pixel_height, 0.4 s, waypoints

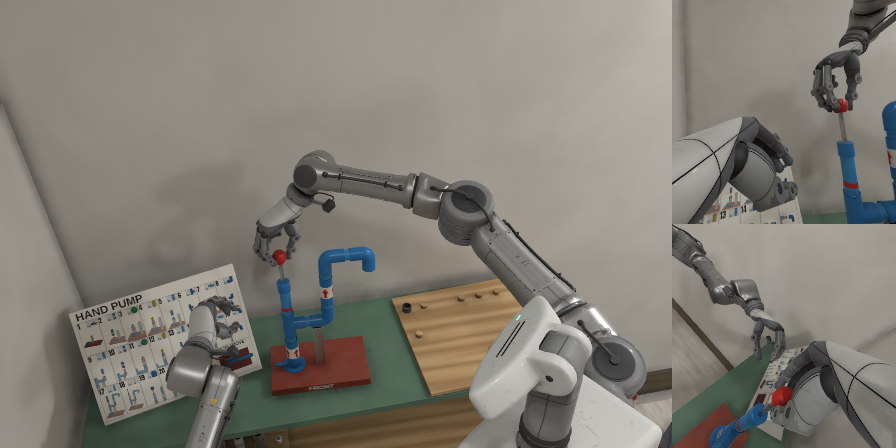R -181 897 1123, -2 100 2, -94 -2 -35, 22, tips 15 31 134, 25 69 135, 6 71 135, -11 46 60. L -298 997 1032, 35 65 68, 37 57 -74, 22, tips 15 -32 134, 25 -70 136, 6 -69 135, -11 -44 71. Base. Camera 1300, -3 58 81, 100 6 0

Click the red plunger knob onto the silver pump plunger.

R280263382502500501485t503533487i498485495m500483493r500499501 L231316302500500500499t500500500r500500500 B500500500
